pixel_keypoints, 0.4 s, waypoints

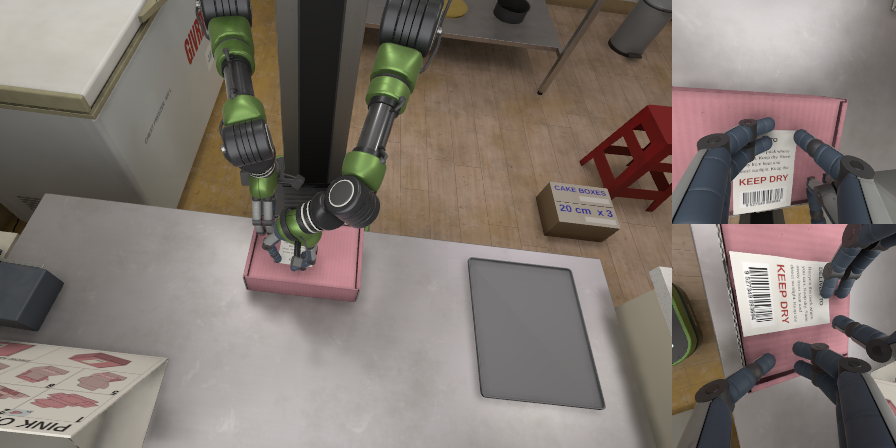R -149 2 861, 0 82 57, -5 57 -82, 19, tips 0 -18 145, 12 18 146, -12 18 146. L -104 75 820, -29 58 76, -95 -24 -18, 21, tips 0 19 145, 12 -18 147, -12 -20 147. Base. Camera 1624, 8 -51 -85

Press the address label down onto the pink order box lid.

R427432511435493519430514501t500481504i500500500m500500500 L463510503440554501461561502t500500500i500500500m500489504
